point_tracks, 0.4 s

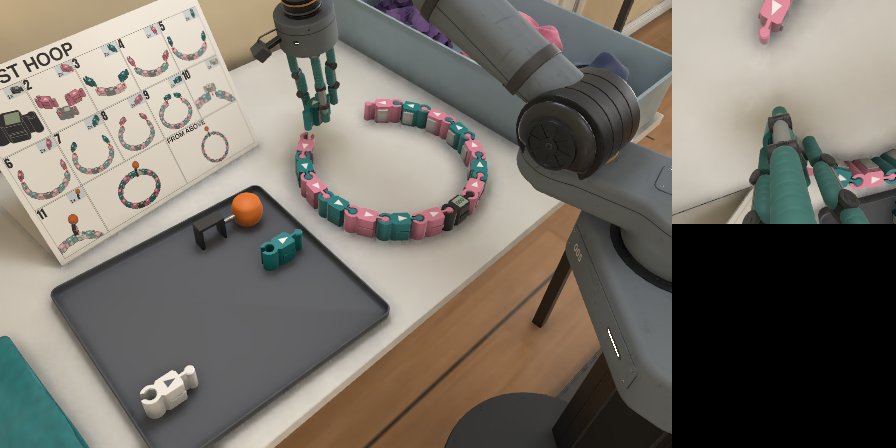R -26 -220 1138, 14 63 76, 95 14 -29, 41. Base. Camera 766, 3 -68 -73
0: (310.0, 48.9, 1.046)
1: (305.4, 102.6, 1.147)
2: (336.7, 105.4, 1.129)
base: (0.000, 0.000, 0.000)

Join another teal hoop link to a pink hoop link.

0: (310.6, 53.1, 1.053)
1: (308.1, 106.1, 1.152)
2: (334.6, 108.6, 1.137)
